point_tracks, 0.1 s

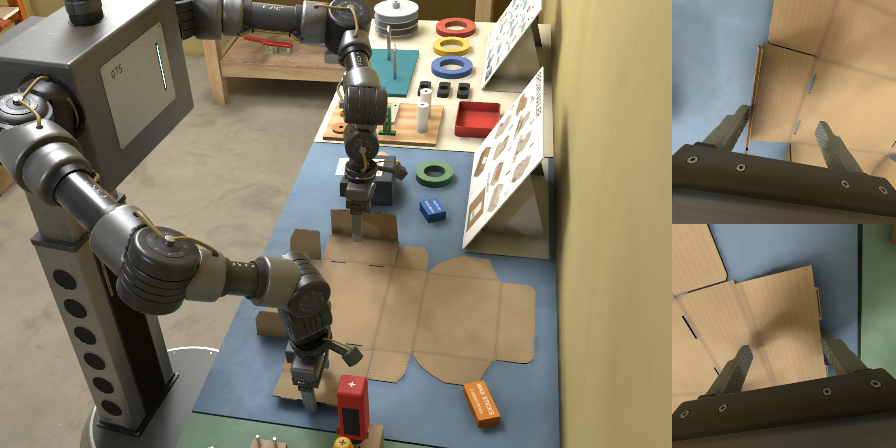R -35 298 1402, 8 71 70, -22 70 -68, 85. L 57 3 1680, 2 85 52, -22 52 -83, 85. Base. Camera 1103, -6 -79 -61
0: (309.5, 344.5, 1.317)
1: (323.0, 359.6, 1.437)
2: (309.4, 407.1, 1.366)
10: (360.3, 177.0, 1.618)
11: (356.0, 236.8, 1.637)
12: (365.1, 212.6, 1.724)
base: (0.000, 0.000, 0.000)

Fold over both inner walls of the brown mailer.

0: (310.0, 344.0, 1.319)
1: (323.4, 358.8, 1.439)
2: (310.1, 406.1, 1.368)
10: (356.7, 194.6, 1.600)
11: (352.9, 254.7, 1.621)
12: (362.2, 228.8, 1.707)
